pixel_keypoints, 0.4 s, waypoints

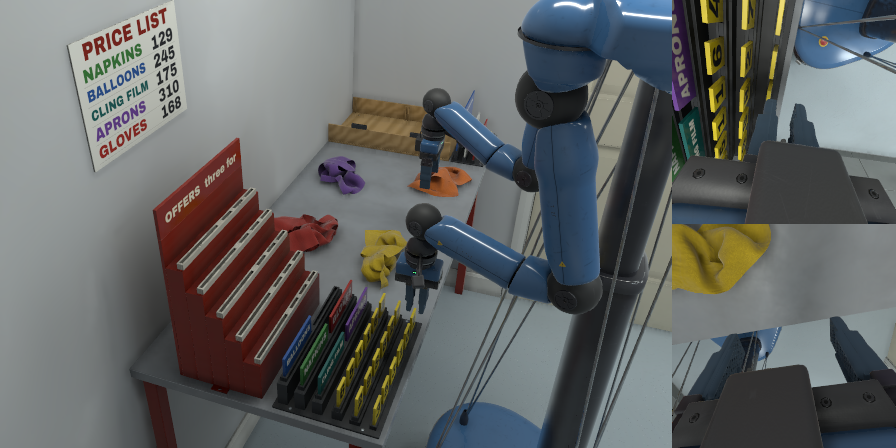R 266 -137 1853, -1 84 54, 34 -50 79, 94. L 180 182 1463, -1 84 54, 94 19 -29, 18. Base. Camera 1097, 1 -84 -54

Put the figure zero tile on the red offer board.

R595370500 L573593549578655547562649547 B500500500
